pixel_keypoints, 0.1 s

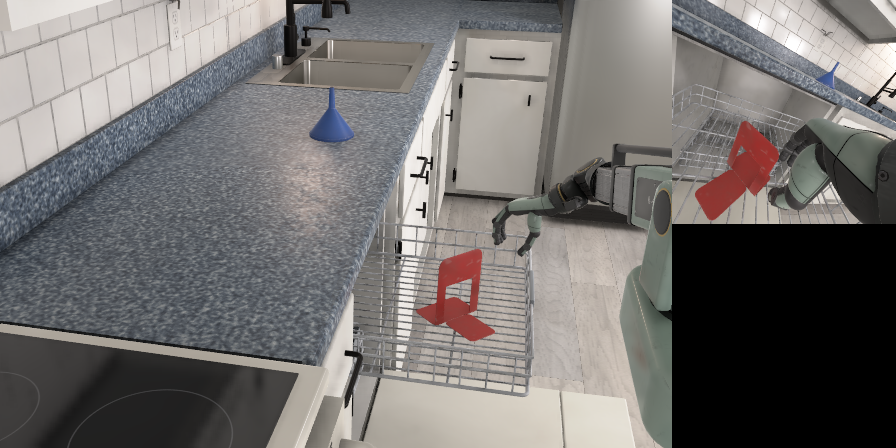R 381 44 1649, -25 88 40, -79 -43 44, 40, tips 15 19 125, 21 74 126, 4 74 125, -12 75 122. Camera 1518, 0 -91 -42

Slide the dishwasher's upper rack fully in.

R724482501714562506686542500t500500500i500500500m500500500r500500500
